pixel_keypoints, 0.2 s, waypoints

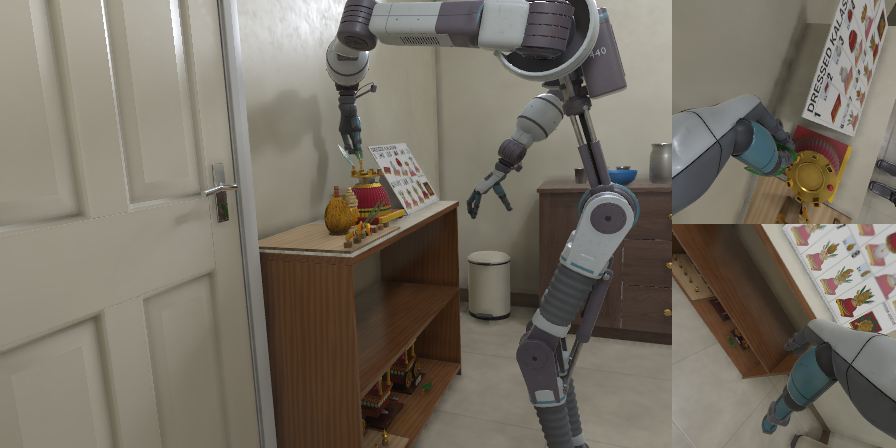R 631 -54 2075, 25 90 36, -96 19 18, 119, tips 21 -14 152, 30 130 154, 6 130 154. L 77 -280 1889, 24 91 -35, 31 -41 -86, 0, tips 21 -46 153, 34 -64 155, 9 -66 154. Base. Camera 1119, -6 -98 -16

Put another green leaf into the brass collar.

R649438500t500500500i500500500m500500500 L512348500522385498519391503t500496499i499503499m500501499 B500500500
